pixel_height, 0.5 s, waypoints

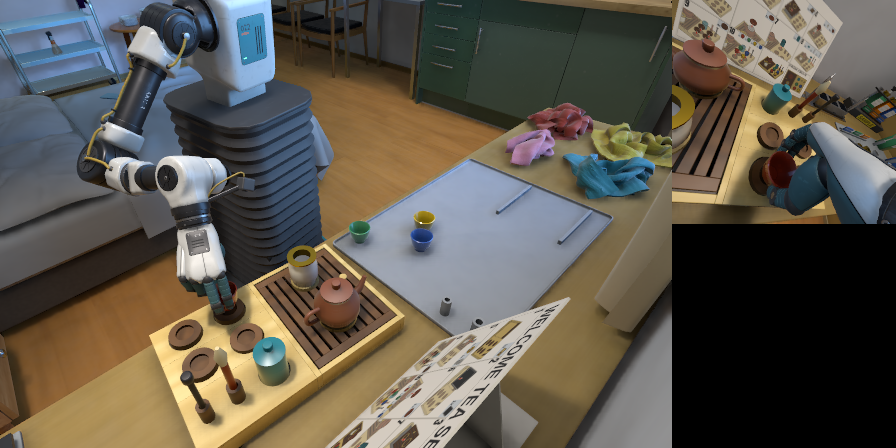R -232 538 464, 0 100 0, 30 0 -95, 42, tips 15 17 124, 24 74 125, 6 74 125, -10 42 56, -22 42 51. Base. Camera 631, -3 63 77, 100 4 0

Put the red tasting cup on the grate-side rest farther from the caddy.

R224297081499500498485t501511498i500494499m500495499r500500500l501499501 B500500500
